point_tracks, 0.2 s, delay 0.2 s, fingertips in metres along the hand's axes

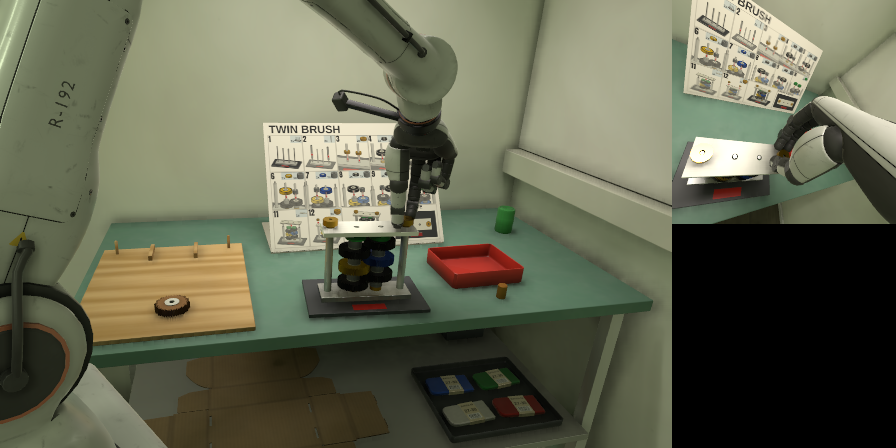R 119 -19 879, -5 93 36, 29 -33 90, 14, tips 25 46 176, 32 77 174, 9 86 176, -14 59 80, -31 59 72. Base. Camera 459, 5 -93 -36
0: (407.9, 146.8, 0.836)
1: (399.6, 215.7, 0.864)
2: (402.8, 209.7, 0.895)
3 thumb: (0.025, 0.046, 0.176)
4 index: (0.032, 0.077, 0.174)
5 middle: (0.009, 0.086, 0.176)
6 ring: (-0.014, 0.059, 0.080)
7 little: (-0.031, 0.059, 0.072)
base: (0.000, 0.000, 0.000)

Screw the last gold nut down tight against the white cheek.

0: (408.1, 147.2, 0.836)
1: (399.1, 217.4, 0.858)
2: (403.7, 208.8, 0.902)
3 thumb: (0.022, 0.036, 0.176)
4 index: (0.033, 0.089, 0.176)
5 middle: (0.009, 0.095, 0.177)
6 ring: (-0.013, 0.058, 0.083)
7 little: (-0.031, 0.057, 0.075)
